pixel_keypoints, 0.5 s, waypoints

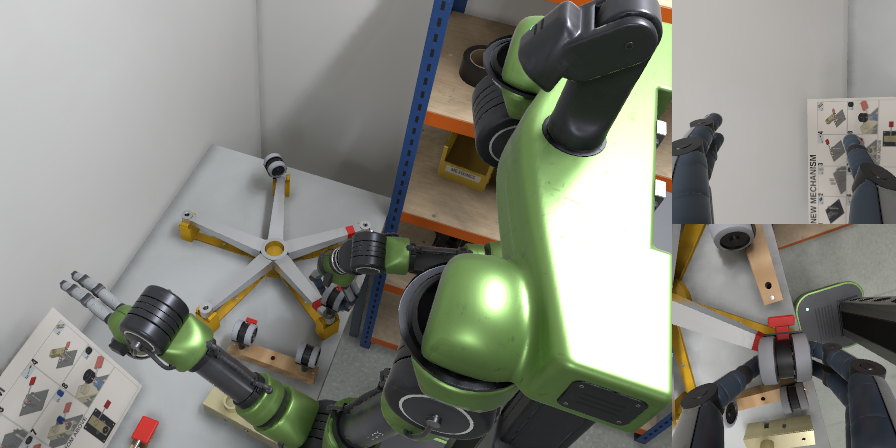R -5 170 1437, -5 63 78, 86 42 -28, 40, tips 0 -27 144, 12 30 147, -12 30 146. L -409 152 1046, -77 -17 61, 29 77 57, 126, tips 0 75 145, 12 -74 147, -12 -74 147. Base. Camera 1371, 7 -62 -78

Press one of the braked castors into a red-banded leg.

R498574516488609513504622516t500532486i500471491m500471491 L301660499283673499239586499 B500500500
